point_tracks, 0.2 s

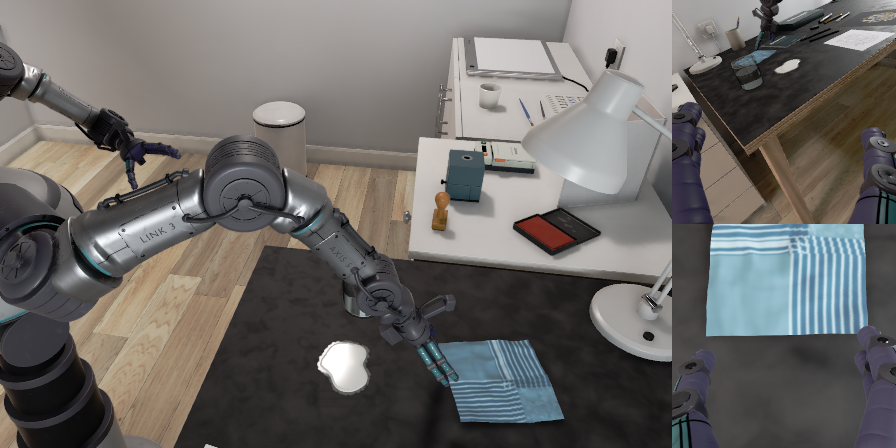R 149 186 790, 57 64 52, 13 56 -82, 79, tips 0 -45 97, 8 45 98, -8 45 98. L -345 -105 1038, 71 53 -46, -69 65 -32, 83, tips 0 50 96, 8 -49 97, -8 -49 97. Camera 1425, 0 -82 -58
0: (395.6, 305.6, 0.727)
1: (428.9, 327.2, 0.830)
2: (448.2, 379.0, 0.749)
3: (0.000, -0.045, 0.097)
4: (0.008, 0.045, 0.098)
5: (-0.008, 0.045, 0.098)
10: (120.3, 138.6, 1.093)
11: (131.9, 184.7, 1.021)
12: (175.1, 151.3, 1.054)
13: (0.000, 0.050, 0.096)
14: (0.008, -0.049, 0.097)
15: (-0.008, -0.049, 0.097)

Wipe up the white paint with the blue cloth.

0: (421.4, 309.9, 0.737)
1: (442.3, 338.7, 0.839)
2: (461.9, 384.2, 0.765)
3: (0.000, -0.044, 0.097)
4: (0.008, 0.044, 0.098)
5: (-0.008, 0.044, 0.098)
10: (120.4, 138.7, 1.093)
11: (131.9, 184.8, 1.021)
12: (175.2, 151.4, 1.054)
